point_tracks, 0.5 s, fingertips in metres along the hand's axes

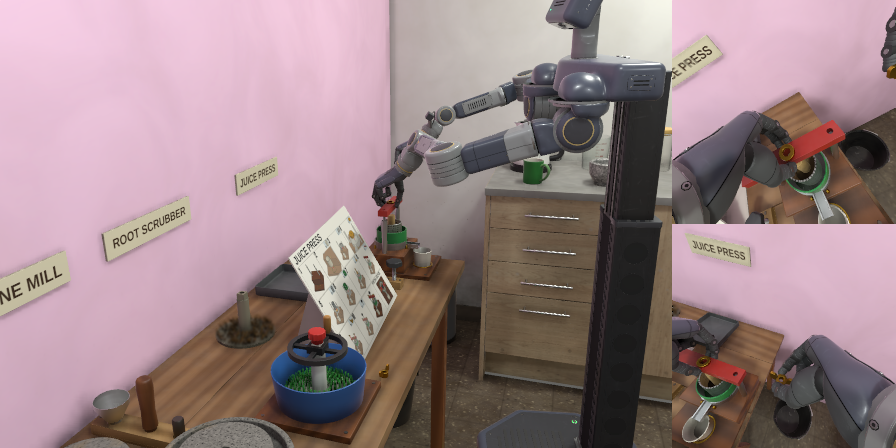R 230 -173 2021, -13 98 -15, -93 -7 36, 5, tips 16 32 124, 16 58 125, 6 45 63, -10 43 56, -22 42 51. L 170 -65 1884, 11 88 46, 93 7 -35, 24, tips 15 -27 124, 24 -66 126, 6 -66 126, -10 -43 56, -22 -42 51. Base. Camera 725, -4 -95 -30
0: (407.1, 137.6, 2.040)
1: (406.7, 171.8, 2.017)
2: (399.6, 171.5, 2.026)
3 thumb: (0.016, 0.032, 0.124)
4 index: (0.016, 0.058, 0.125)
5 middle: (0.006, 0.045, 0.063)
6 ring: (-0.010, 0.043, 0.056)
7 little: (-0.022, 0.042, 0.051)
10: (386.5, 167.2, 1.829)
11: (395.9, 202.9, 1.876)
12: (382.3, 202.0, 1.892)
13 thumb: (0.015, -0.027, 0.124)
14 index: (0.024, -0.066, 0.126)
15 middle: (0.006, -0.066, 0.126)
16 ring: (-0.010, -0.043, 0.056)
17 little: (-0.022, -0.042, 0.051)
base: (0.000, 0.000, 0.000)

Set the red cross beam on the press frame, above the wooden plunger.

0: (407.2, 137.5, 2.039)
1: (406.0, 171.7, 2.017)
2: (400.3, 171.5, 2.024)
3 thumb: (0.017, 0.043, 0.121)
4 index: (0.018, 0.048, 0.122)
6 ring: (-0.010, 0.043, 0.055)
7 little: (-0.021, 0.041, 0.051)
10: (386.8, 171.2, 1.832)
11: (393.9, 206.6, 1.883)
12: (384.8, 206.0, 1.893)
13 thumb: (0.018, -0.050, 0.117)
14 index: (0.022, -0.055, 0.122)
15 middle: (0.005, -0.054, 0.121)
16 ring: (-0.010, -0.044, 0.056)
17 little: (-0.021, -0.041, 0.052)
